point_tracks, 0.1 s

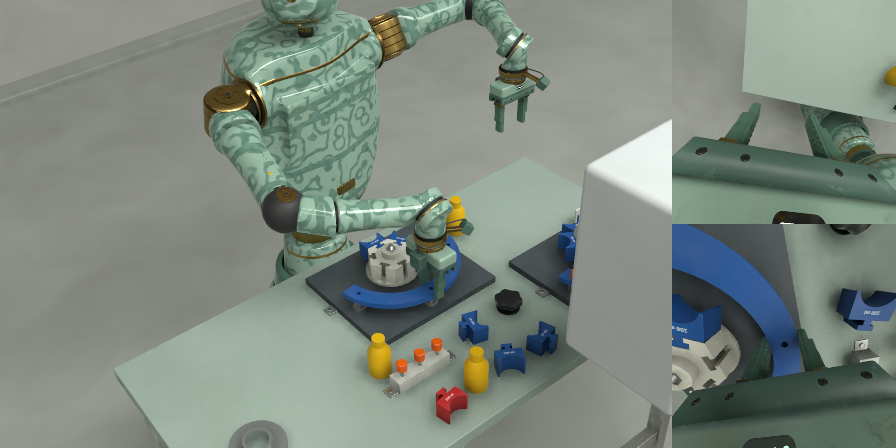R 206 137 1808, 9 80 60, 58 45 -68, 37. L 442 -258 2126, 7 81 59, -81 39 -43, 64. Base. Camera 1244, -8 -80 -59
0: (429.5, 243.0, 1.736)
1: (422.0, 280.2, 1.827)
2: (439.3, 293.4, 1.788)
10: (511.7, 78.1, 2.056)
11: (497.2, 126.7, 2.108)
12: (521.2, 115.6, 2.144)
base: (0.000, 0.000, 0.000)

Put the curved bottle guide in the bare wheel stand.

0: (429.7, 243.3, 1.738)
1: (423.6, 281.5, 1.825)
2: (437.9, 292.3, 1.793)
10: (511.6, 78.1, 2.056)
11: (497.2, 126.7, 2.108)
12: (521.2, 115.6, 2.144)
